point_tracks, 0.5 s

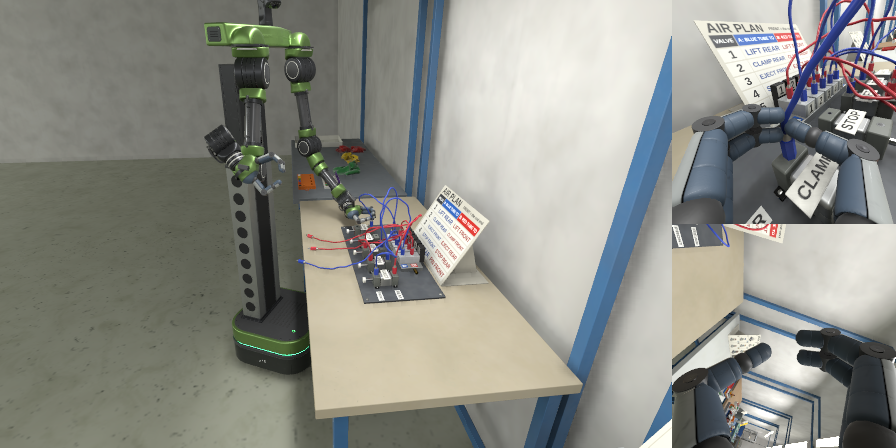R -164 -148 1187, 97 22 -9, 21 -98 -3, 24, tips 0 -21 130, 12 20 130, -12 20 131. L 176 -29 1820, 76 27 -59, -63 53 -57, 0, tips 0 9 128, 12 -8 130, -12 -7 130. Base. Camera 804, 0 -91 -40
0: (245.6, 167.8, 1.197)
1: (280.8, 182.5, 1.188)
2: (283.8, 168.7, 1.186)
3: (0.000, -0.021, 0.130)
4: (0.012, 0.020, 0.130)
5: (-0.012, 0.020, 0.131)
10: (352.0, 210.7, 1.891)
11: (370.6, 218.0, 1.814)
12: (373.0, 215.9, 1.826)
13: (0.000, 0.009, 0.128)
14: (0.012, -0.008, 0.130)
15: (-0.012, -0.007, 0.130)
base: (0.000, 0.000, 0.000)

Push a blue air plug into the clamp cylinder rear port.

0: (245.7, 167.6, 1.198)
1: (280.8, 182.4, 1.188)
2: (283.8, 168.5, 1.186)
3: (0.000, -0.022, 0.129)
5: (-0.012, 0.020, 0.130)
10: (351.9, 209.7, 1.890)
11: (370.5, 217.0, 1.813)
12: (372.9, 214.9, 1.824)
13: (0.000, -0.004, 0.120)
14: (0.012, 0.002, 0.124)
15: (-0.012, 0.004, 0.124)
